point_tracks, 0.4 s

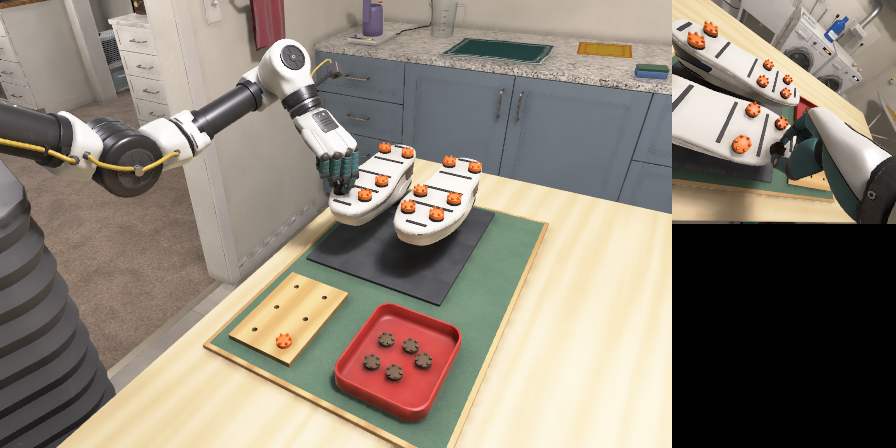R 5 -72 876, 3 83 56, 71 37 -60, 8, tips 18 31 124, 15 64 125, 7 44 67, -10 40 59, -21 40 54. Base. Camera 1445, -4 -83 -56
0: (335.4, 120.3, 0.809)
1: (332.2, 180.8, 0.885)
2: (343.3, 185.8, 0.868)
3: (0.018, 0.031, 0.124)
4: (0.015, 0.064, 0.125)
5: (0.007, 0.044, 0.067)
6: (-0.010, 0.040, 0.059)
7: (-0.021, 0.040, 0.054)
base: (0.000, 0.000, 0.000)

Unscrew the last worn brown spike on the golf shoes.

0: (336.0, 119.8, 0.810)
1: (333.7, 181.8, 0.881)
2: (343.6, 183.9, 0.873)
3: (0.015, 0.052, 0.117)
4: (0.019, 0.041, 0.116)
5: (0.007, 0.044, 0.064)
6: (-0.010, 0.040, 0.058)
7: (-0.021, 0.041, 0.052)
